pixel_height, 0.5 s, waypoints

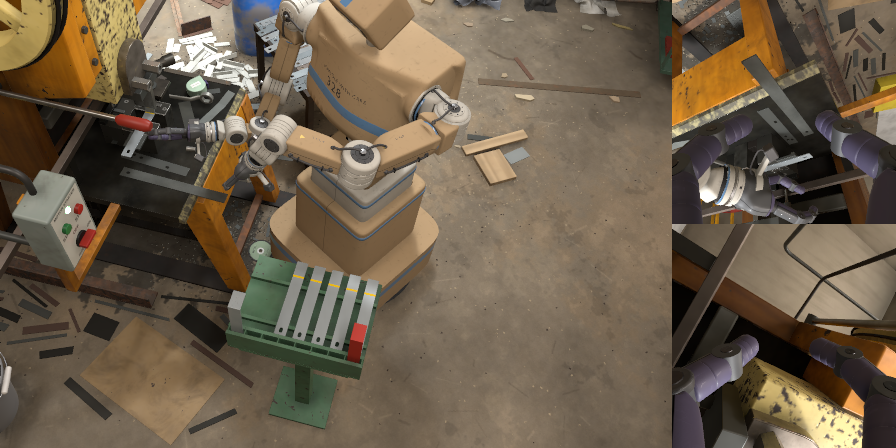R -450 1491 1298, -97 -10 -20, 19 -85 -50, 36, tips 0 -26 146, 0 26 147. L -200 1480 1134, -41 88 23, -63 -9 -77, 45, tips 0 31 146, 0 -31 146. Base. Camera 1655, 4 83 56, 100 -5 0

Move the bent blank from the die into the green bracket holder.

R142153032475518476501i500500500 L235180176500500500501i500500500
